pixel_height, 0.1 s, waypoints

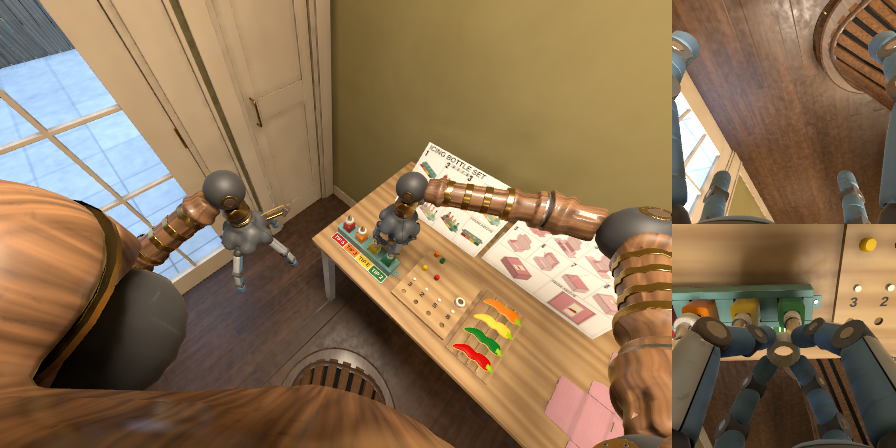R 198 763 434, 0 100 -1, -5 -1 -100, 28, tips 0 -24 178, 24 0 179, 0 23 179, -24 0 179. L -230 667 341, 0 100 -1, 96 0 -29, 195, tips 0 110 179, 110 0 179, 0 -110 179, -110 0 179. Base. Camera 935, 0 83 56, 100 0 0

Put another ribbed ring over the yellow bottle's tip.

R385237172501459500486t500507496i488500494m500488494r512500494 L259252268500500500500 B500500500
